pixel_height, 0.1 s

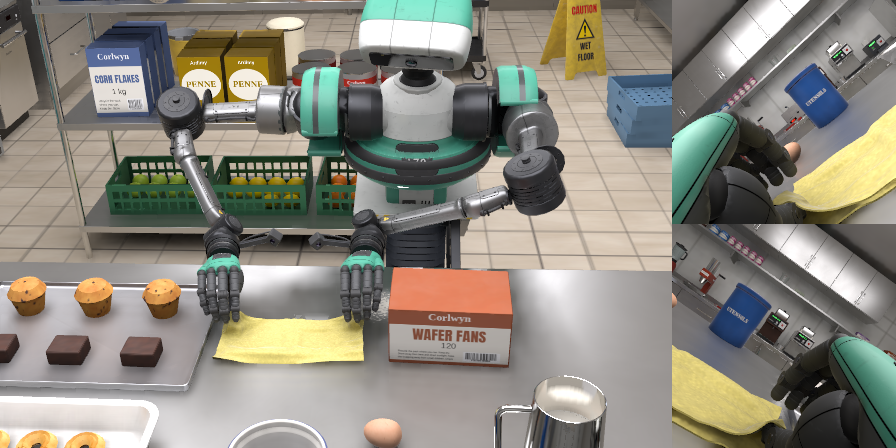R -214 837 1189, 9 67 -74, 5 -74 -67, 21, tips 15 28 124, 21 65 126, 4 65 125, -13 65 122, -28 66 109. L -1 837 1181, -5 68 -74, 13 73 67, 20, tips 15 -29 124, 21 -64 125, 4 -65 126, -13 -64 122, -27 -67 109. Camera 872, -2 48 88, 100 4 0

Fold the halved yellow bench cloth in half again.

R232314037500500500499t500501500i500500500m501500500r500500500l500500500 L352314036500500500499t500500500i500500500m500500500r500500500l499500500
